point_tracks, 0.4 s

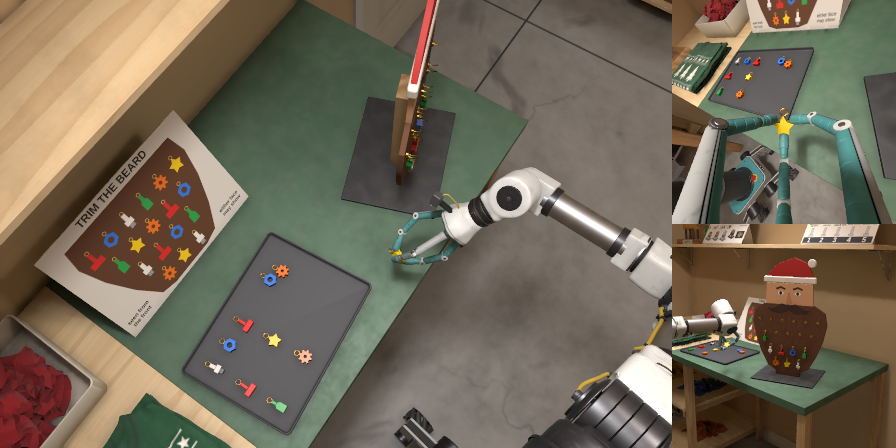R 136 66 1355, -68 42 60, 48 -37 80, 23, tips 0 -18 198, 14 9 199, -17 10 199. Base. Camera 1415, -3 -38 -93
0: (442.7, 230.8, 1.283)
1: (394.6, 258.3, 1.338)
2: (402.7, 250.0, 1.372)
3: (0.000, -0.018, 0.198)
4: (0.014, 0.009, 0.199)
5: (-0.017, 0.010, 0.199)
base: (0.000, 0.000, 0.000)

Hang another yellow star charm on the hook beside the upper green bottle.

0: (482.9, 193.7, 1.296)
1: (430.6, 215.8, 1.350)
2: (434.6, 210.9, 1.374)
3: (0.000, -0.009, 0.196)
4: (0.001, 0.003, 0.195)
5: (-0.004, 0.002, 0.195)
